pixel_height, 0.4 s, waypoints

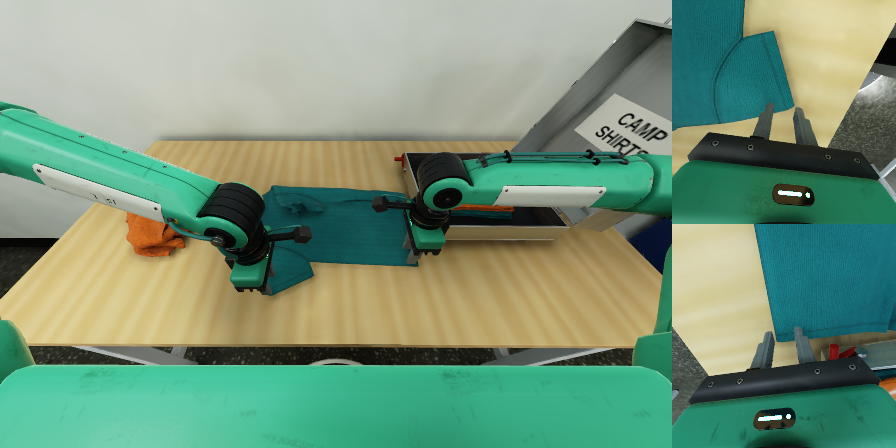R 172 442 283, 1 100 0, 0 0 100, 30. L -145 442 210, 0 100 0, 1 0 -100, 30. Base. Head 0 50. Camera 481, 0 77 64, 100 0 0

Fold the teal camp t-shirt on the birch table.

R407257015 L269287015 B500500500
